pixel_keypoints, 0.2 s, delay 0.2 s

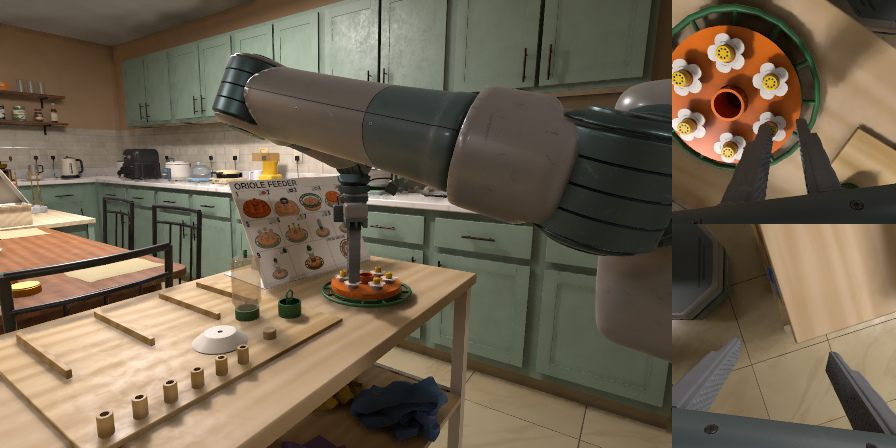R 424 -38 1106, -20 98 6, -46 -15 87, 97. L 39 114 915, 0 99 17, 5 17 -98, 28. Base. Camera 1154, 0 -99 -17

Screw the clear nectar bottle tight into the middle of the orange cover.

R663413499671481499637473499 L516490499517574498515565498 B500500500
